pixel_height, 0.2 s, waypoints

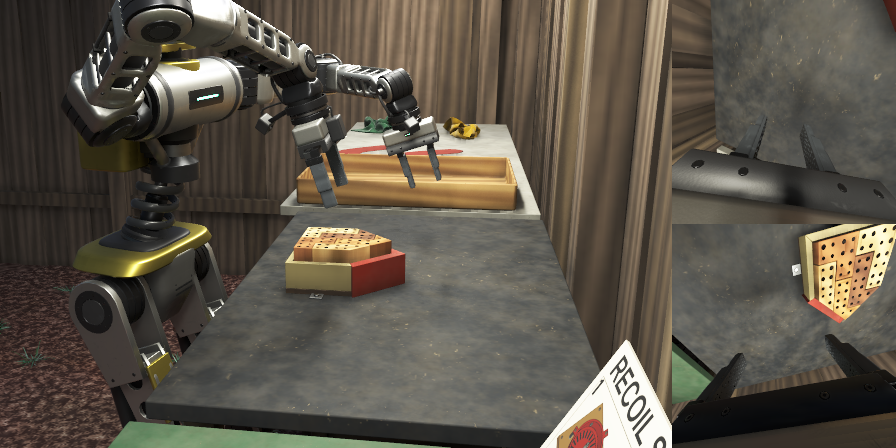R -3 283 1206, 31 95 1, 15 -7 99, 110. L 189 353 1596, 32 95 0, -93 32 16, 47. Base. Camera 505, 0 27 96, 100 1 0

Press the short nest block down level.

done
